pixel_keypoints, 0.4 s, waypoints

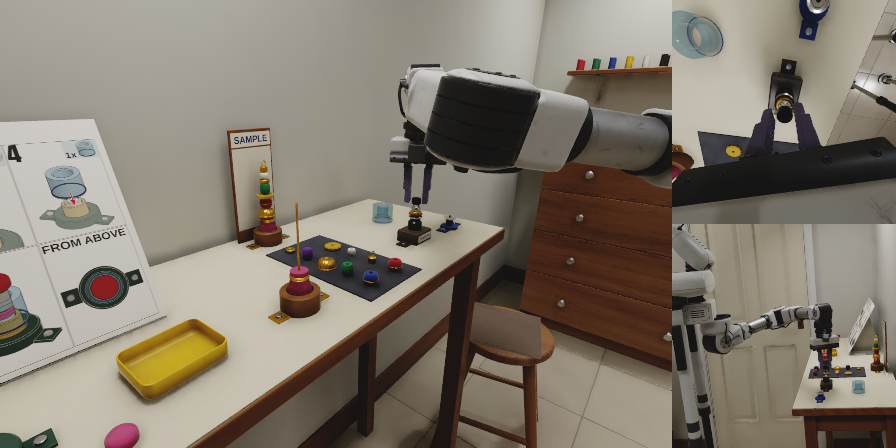R 169 -57 770, 1 95 32, 94 11 -33, 25. Camera 291, 0 -95 -32

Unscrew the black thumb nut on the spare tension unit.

R583371500574455517584463482
